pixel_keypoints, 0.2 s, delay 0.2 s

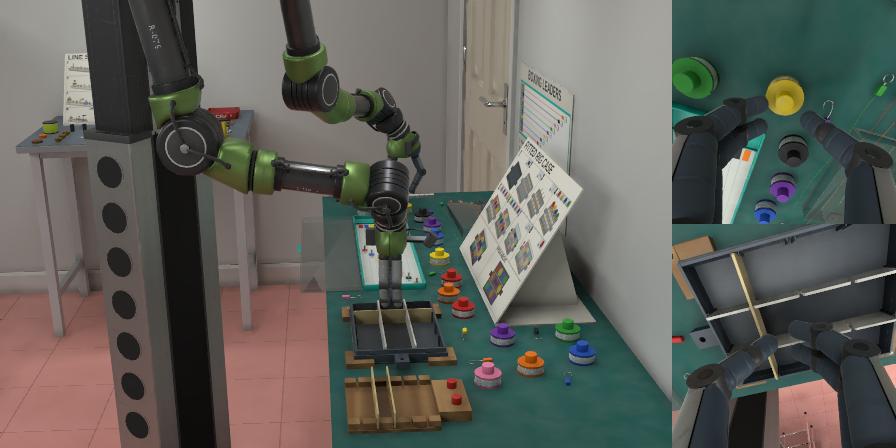R 104 136 1644, 3 96 26, -11 26 -96, 10, tips 0 -14 145, 12 13 146, -12 13 146. L 178 -94 2329, 2 95 31, 96 -11 26, 28, tips 0 23 146, 12 -22 147, -12 -22 147. Base. Camera 721, -3 -95 -32

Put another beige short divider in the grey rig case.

R548535429554626435543636435t500500500i500500500m500500500 L566379500574444499558447500t500500500i500500500m500500500 B500500500
